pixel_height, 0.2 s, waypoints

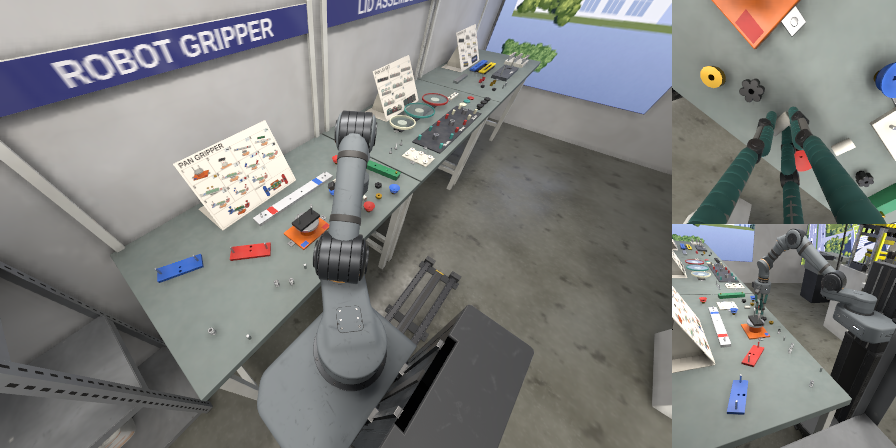R 72 758 698, 0 100 1, -76 -1 65, 23. Base. Camera 792, 0 77 64, 100 0 0

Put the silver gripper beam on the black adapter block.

R357218029499499500490 B500500500
